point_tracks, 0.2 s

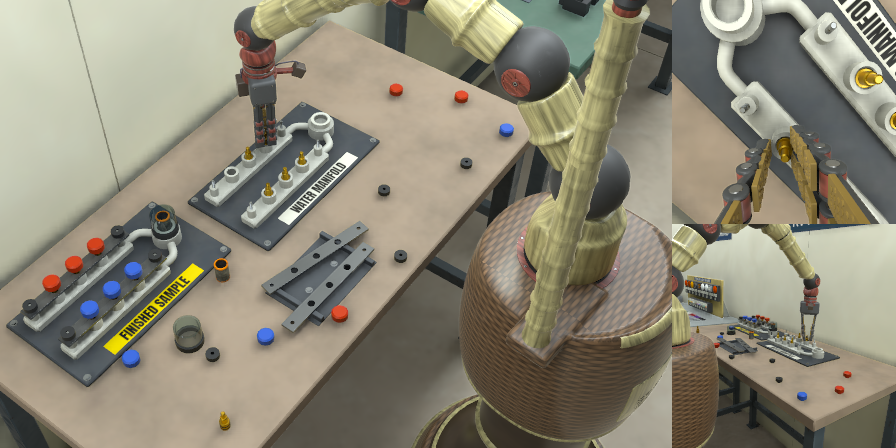R -152 -190 1948, 0 65 76, 23 74 -64, 25. Base. Camera 2297, 0 -66 -76
0: (259.8, 90.7, 1.857)
1: (261.4, 126.7, 1.962)
2: (265.3, 140.9, 1.934)
base: (0.000, 0.000, 0.000)

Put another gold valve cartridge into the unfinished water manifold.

0: (259.9, 88.6, 1.852)
1: (261.8, 124.9, 1.957)
2: (265.7, 139.2, 1.929)
